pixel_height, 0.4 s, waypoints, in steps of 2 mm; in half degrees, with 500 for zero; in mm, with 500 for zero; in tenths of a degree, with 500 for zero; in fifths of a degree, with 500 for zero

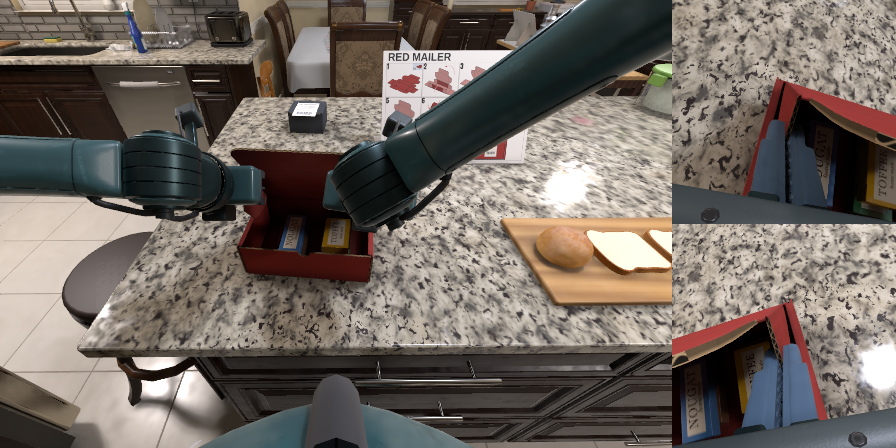R 51 283 367, 8 66 74, 99 5 -16, 2. L -151 282 387, 5 66 75, 100 -4 -3, 2. Base. Head 0 42. Camera 1349, 0 67 74, 100 0 0

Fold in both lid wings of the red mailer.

R367201534500500500499 L243194533500499500520 B500500500
